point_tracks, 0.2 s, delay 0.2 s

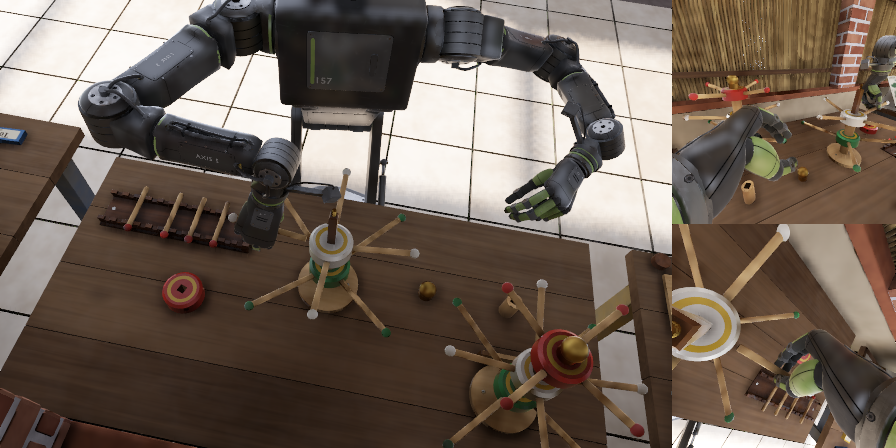R -135 7 991, -13 0 99, -29 96 -4, 7, tips 14 36 125, 24 58 126, 6 59 125, -10 43 55, -22 42 50. L 352 -37 996, -76 42 49, 21 -56 80, 30, tips 15 -24 125, 24 -69 126, 6 -69 125, -10 -40 66, -21 -39 60. Base. Camera 1073, 5 -52 -85
0: (266.1, 227.4, 0.872)
1: (268.7, 220.2, 0.992)
2: (264.7, 233.3, 0.991)
3: (0.014, 0.036, 0.125)
4: (0.024, 0.058, 0.126)
5: (0.006, 0.059, 0.125)
6: (-0.010, 0.043, 0.055)
7: (-0.022, 0.042, 0.050)
10: (572.0, 175.9, 0.936)
11: (511.1, 197.6, 1.016)
12: (512.9, 211.0, 0.975)
13: (0.015, -0.024, 0.125)
14: (0.024, -0.069, 0.126)
15: (0.006, -0.069, 0.125)
16: (-0.010, -0.040, 0.066)
17: (-0.021, -0.039, 0.060)
base: (0.000, 0.000, 0.000)

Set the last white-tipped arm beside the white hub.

0: (269.6, 228.6, 0.873)
1: (271.2, 223.0, 0.992)
2: (268.2, 232.6, 0.991)
3: (0.016, 0.050, 0.120)
4: (0.022, 0.051, 0.123)
5: (0.006, 0.053, 0.123)
6: (-0.010, 0.042, 0.056)
10: (572.0, 175.9, 0.936)
11: (511.1, 197.6, 1.016)
12: (512.9, 210.9, 0.975)
17: (-0.021, -0.039, 0.059)
